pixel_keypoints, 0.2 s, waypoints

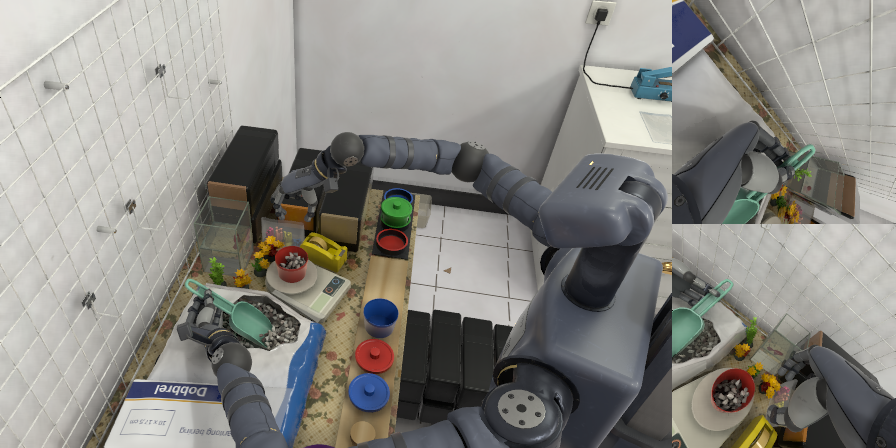R -97 -22 1293, -8 75 66, -99 -16 5, 45, tips 15 17 125, 24 76 125, 6 76 125, -10 40 66, -21 39 60. L -283 157 1177, -1 -71 70, 77 -46 -45, 0, tips 16 -39 124, 20 -54 126, 4 -51 125, -12 -49 120, -27 -47 108. Base. Camera 1044, 3 -74 -67

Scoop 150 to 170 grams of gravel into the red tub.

R460424500471488500447482500t500500500i500499500m500500500r499500500l500500500 L371683498381608498375613498t499472487i500519492m501508496r500501499l500499500 B500500500
